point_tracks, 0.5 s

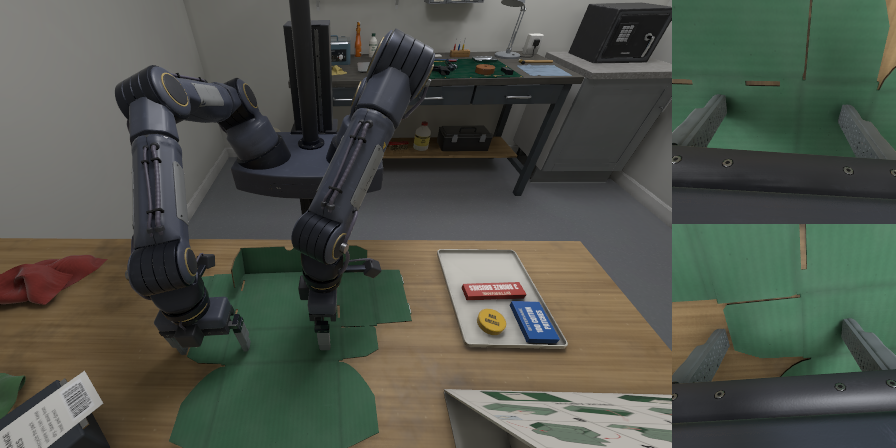R -233 232 578, 6 76 65, 100 -6 -2, 110. L -19 190 618, 3 76 65, -4 65 -76, 109. Base. Camera 1422, -2 -76 -65
0: (189.9, 308.1, 0.500)
1: (179.8, 346.1, 0.579)
2: (247.0, 342.3, 0.576)
10: (322.5, 278.4, 0.539)
11: (323.6, 346.1, 0.569)
12: (327.4, 289.8, 0.667)
base: (0.000, 0.000, 0.000)

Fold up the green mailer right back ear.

0: (193.5, 299.1, 0.485)
1: (183.6, 339.6, 0.564)
2: (252.4, 335.1, 0.561)
10: (322.8, 281.9, 0.547)
11: (323.6, 348.7, 0.576)
12: (327.5, 292.4, 0.674)
